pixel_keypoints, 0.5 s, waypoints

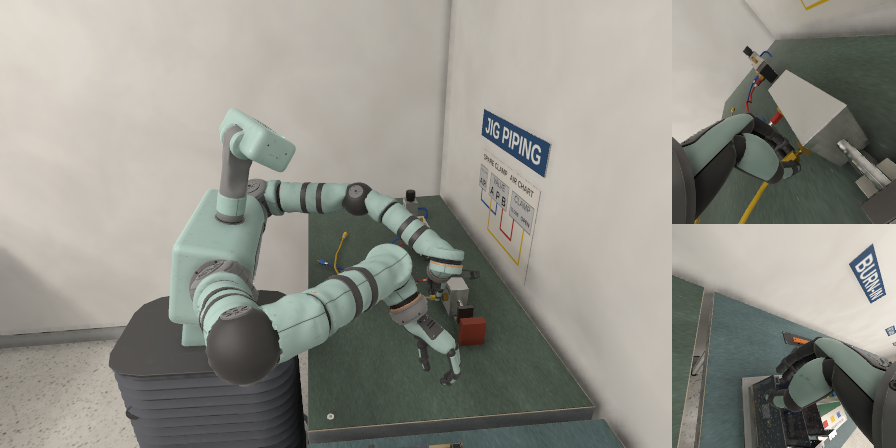R 176 257 741, 5 89 44, 75 26 -61, 25, tips 13 20 105, 17 58 105, 3 58 105. L 282 202 1195, 5 90 44, 9 44 -90, 9, tips 13 -27 104, 17 -49 105, 4 -49 104. Base. Camera 781, -5 -90 -44

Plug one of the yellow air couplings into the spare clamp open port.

R603636500589709498609725502t500500500i500500500m500500501 L597552499596609503594603496t504485495i500508497m500504498 B500500500
